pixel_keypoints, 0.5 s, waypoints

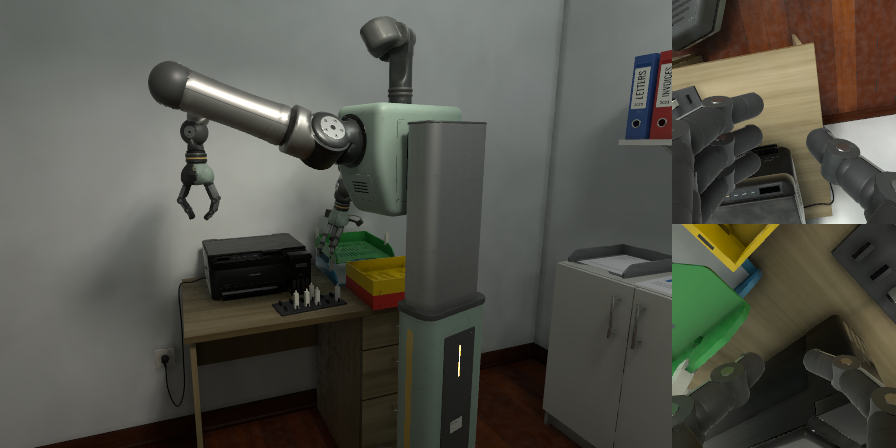R -8 80 1657, -19 93 31, -31 24 -92, 26, tips 0 -23 145, 23 98 133, 0 21 146, -23 98 133. L -399 -31 1250, 1 98 18, -100 3 -9, 29, tips 0 25 145, 23 -22 147, 0 -22 147, -23 -23 147. Base. Camera 582, -1 -98 -19

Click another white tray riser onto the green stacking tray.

R508521427506557443494562446t500500500i500503497m500501500r500504496 L361422500356483500373482500t500500500i500500500r500499500 B500500500
